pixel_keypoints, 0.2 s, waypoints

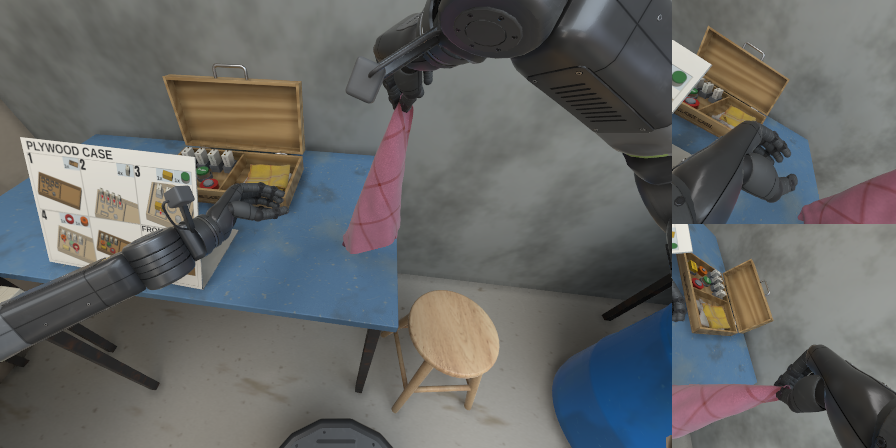R 96 -173 381, 26 28 93, -48 -79 37, 0, tips 13 44 124, 21 52 126, 4 51 125, -13 47 122, -27 49 109. L -113 -42 531, 88 -2 48, 35 72 -60, 25, tips 15 -27 125, 21 -67 126, 4 -67 126, -13 -68 122, -28 -69 109. Base. Head 0 42. Camera 560, 0 -69 -73

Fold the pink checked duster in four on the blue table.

R563195500t504520492i499487494m500493497r500500500l500500500 L377466500445477503440457497t500500500i500501500m501500500r500500500l500500501 B500500500
